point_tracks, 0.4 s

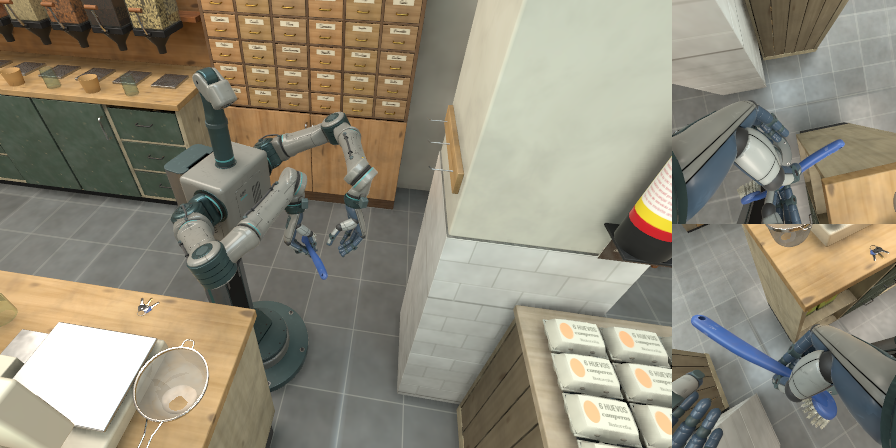R -76 83 1134, 65 65 40, -73 69 6, 2, tips 15 38 122, 21 59 122, 4 53 123, -13 54 119, -28 67 107. L 5 67 1067, -70 71 12, -63 -53 -56, 44, tips 15 -18 122, 21 -77 123, 4 -77 123, -12 -78 120, -27 -80 107. Camera 1897, 2 -73 -68
0: (283.2, 224.5, 1.086)
1: (313.0, 247.2, 1.133)
2: (307.7, 252.2, 1.135)
3: (0.015, 0.038, 0.122)
4: (0.021, 0.059, 0.122)
5: (0.004, 0.053, 0.123)
6: (-0.013, 0.054, 0.119)
7: (-0.028, 0.067, 0.107)
10: (365.8, 216.9, 1.052)
11: (329.6, 240.5, 1.049)
12: (343.5, 251.4, 1.085)
13: (0.015, -0.018, 0.122)
14: (0.021, -0.077, 0.123)
15: (0.004, -0.077, 0.123)
16: (-0.012, -0.078, 0.120)
17: (-0.027, -0.080, 0.107)

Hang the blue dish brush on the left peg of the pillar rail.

0: (286.5, 222.5, 1.092)
1: (316.7, 243.7, 1.141)
2: (312.4, 248.5, 1.141)
3: (0.016, 0.047, 0.119)
4: (0.021, 0.053, 0.121)
5: (0.004, 0.051, 0.122)
7: (-0.027, 0.067, 0.107)
10: (365.8, 217.0, 1.052)
11: (329.5, 240.6, 1.049)
12: (343.5, 251.5, 1.085)
14: (0.021, -0.078, 0.123)
15: (0.004, -0.078, 0.123)
